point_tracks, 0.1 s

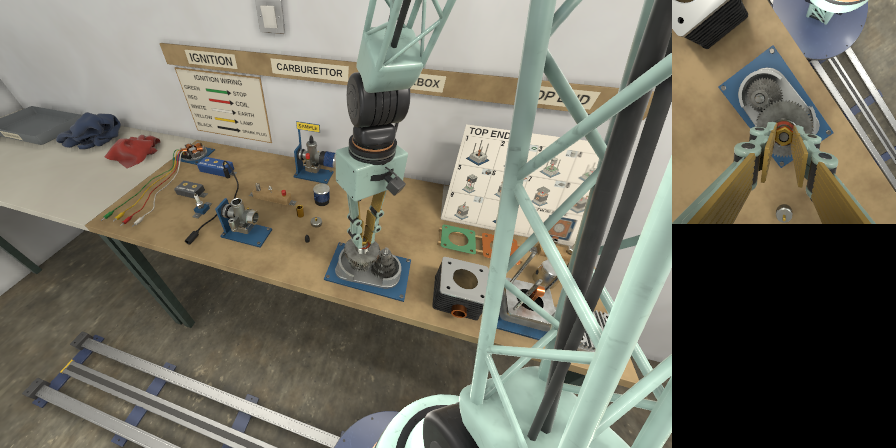R 69 29 716, 0 71 71, -88 34 -34, 23. Base. Camera 669, 0 -70 -71
0: (366.2, 198.0, 0.631)
1: (369.8, 231.7, 0.723)
2: (355.4, 237.8, 0.709)
base: (0.000, 0.000, 0.000)

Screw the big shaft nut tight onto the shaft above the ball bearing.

0: (365.8, 197.8, 0.631)
1: (365.8, 233.2, 0.720)
2: (358.9, 235.9, 0.713)
